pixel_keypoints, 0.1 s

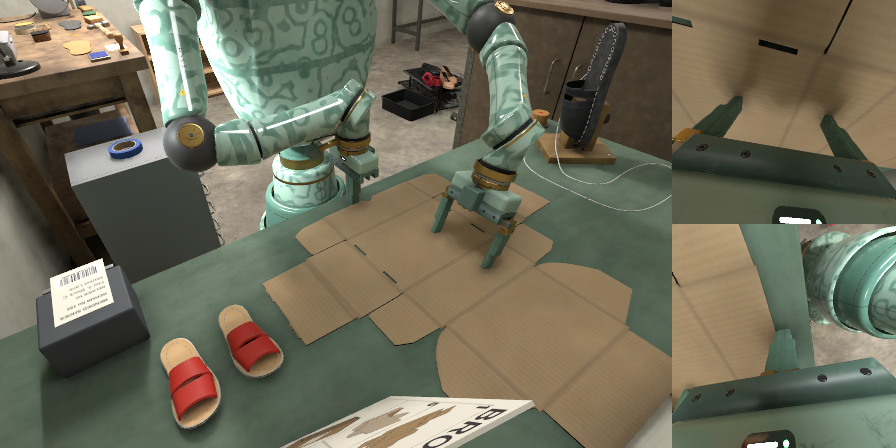R 38 -57 848, 3 78 63, -56 -51 66, 0. L 230 35 712, -24 86 45, 55 50 -66, 110. Base. Camera 502, -5 -78 -63

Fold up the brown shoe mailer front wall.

R518388496521465495516459495 L649446510651564508596505512 B500500500
